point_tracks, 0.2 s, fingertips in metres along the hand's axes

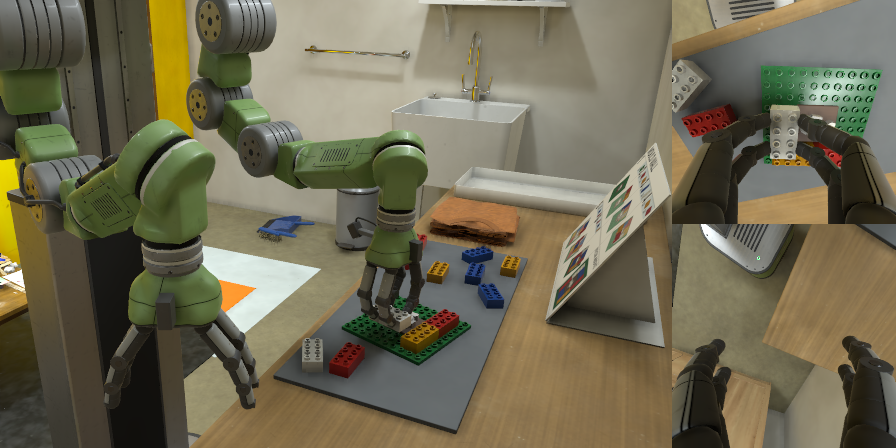R -170 182 668, -2 94 35, 100 1 2, 126, tips 18 -74 147, 18 74 147, -18 74 147, -18 -74 147. L 89 142 982, -2 94 35, 66 -25 71, 25, tips 19 21 146, 18 -20 147, -18 -21 146, -18 20 146. Base. Camera 1333, 2 -94 -35
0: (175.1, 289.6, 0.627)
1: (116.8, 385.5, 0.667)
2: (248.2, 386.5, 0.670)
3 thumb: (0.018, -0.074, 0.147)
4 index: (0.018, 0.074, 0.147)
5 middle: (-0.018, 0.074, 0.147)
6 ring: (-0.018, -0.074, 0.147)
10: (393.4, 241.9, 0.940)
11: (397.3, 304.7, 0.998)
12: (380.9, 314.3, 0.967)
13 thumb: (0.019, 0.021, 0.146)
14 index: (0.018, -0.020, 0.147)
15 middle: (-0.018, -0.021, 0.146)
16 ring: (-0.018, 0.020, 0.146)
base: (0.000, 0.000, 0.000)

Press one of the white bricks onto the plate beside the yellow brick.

0: (175.0, 289.8, 0.627)
1: (116.8, 385.7, 0.667)
2: (248.2, 386.7, 0.670)
10: (394.6, 246.2, 0.942)
11: (395.1, 310.3, 0.994)
12: (384.3, 316.7, 0.973)
13 thumb: (0.018, -0.005, 0.134)
14 index: (0.018, 0.017, 0.126)
15 middle: (-0.018, 0.017, 0.127)
16 ring: (-0.018, -0.017, 0.126)
